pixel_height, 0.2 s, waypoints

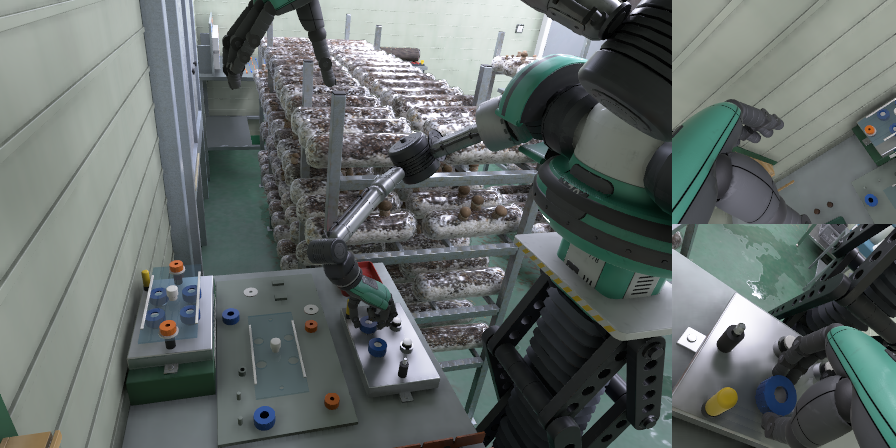R 114 664 762, 0 100 -1, 99 0 14, 34, tips 15 22 124, 24 71 125, 6 71 125, -10 40 66, -22 39 60. L -58 115 577, 0 100 0, 98 0 22, 96, tips 15 12 123, 21 -106 124, 4 -106 125, -13 -107 122, -28 -104 102. Base. Camera 720, 3 48 87, 100 -6 0

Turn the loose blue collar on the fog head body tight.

R368321056500501500498t500498500i500495500m500496500r500500500l501500499 L282075605 B500500500
